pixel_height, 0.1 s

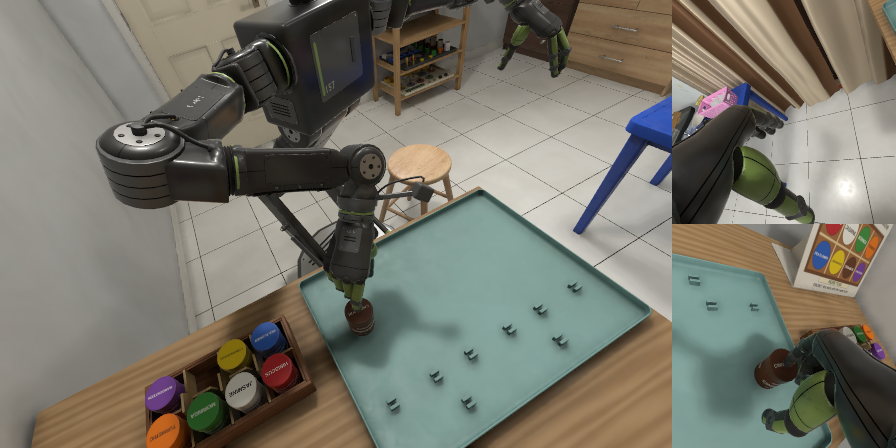R -31 493 292, 1 100 -2, -33 -2 -94, 39, tips 15 10 124, 14 84 125, 6 44 74, -10 40 66, -21 39 60. L 402 361 767, 0 100 0, -78 0 63, 96, tips 15 12 123, 21 -106 124, 4 -106 125, -13 -107 122, -28 -104 102. Base. Camera 570, -12 73 68, 99 17 0

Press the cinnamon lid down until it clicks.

R362288074504500500499t500500500i501499501m500500500r500500500l500500500 L528067209 B500500500
